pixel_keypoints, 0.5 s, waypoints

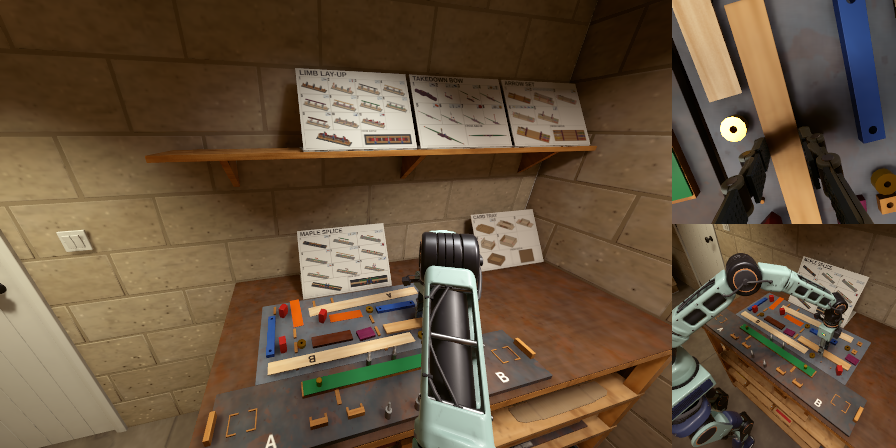R 323 350 834, 1 92 39, -22 -38 90, 37. Base. Camera 691, 0 -92 -39

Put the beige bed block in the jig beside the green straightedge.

R590590398587639417580623408 B500500500
